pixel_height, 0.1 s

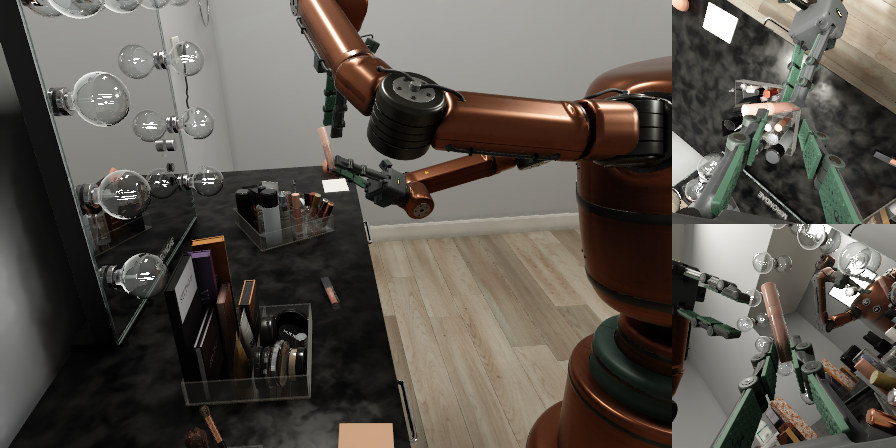R -15 386 1171, -76 -54 -35, -63 51 58, 18. L -22 275 1142, -15 95 29, 30 32 -90, 42. Camera 564, -2 42 91, 100 5 0

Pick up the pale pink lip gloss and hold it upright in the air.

R339167170529514516491 L337121290488552517500
